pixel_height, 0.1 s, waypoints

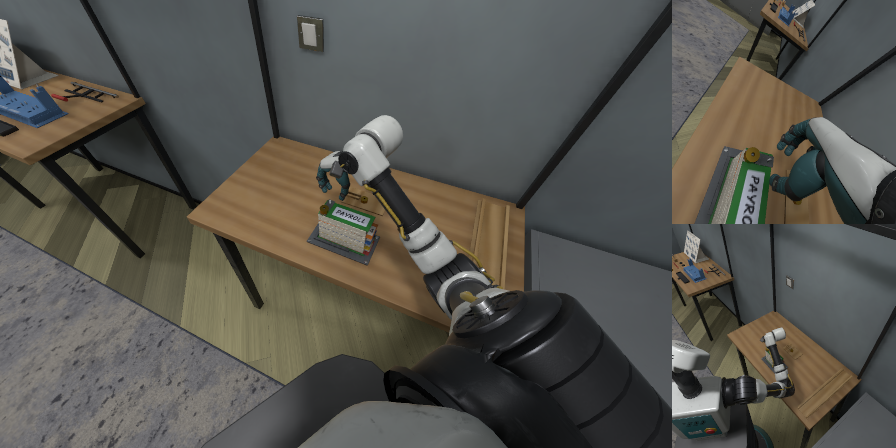R 1 493 516, 0 100 0, -74 0 68, 36, tips 14 21 125, 24 73 125, 6 72 126, -10 40 66, -22 39 60. Base. Head -34 49. Camera 660, 1 77 64, 100 -1 0

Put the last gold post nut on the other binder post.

R340185165501518499501t500500500i500499500m500500500r500500500l500500500 B500500501 E500500
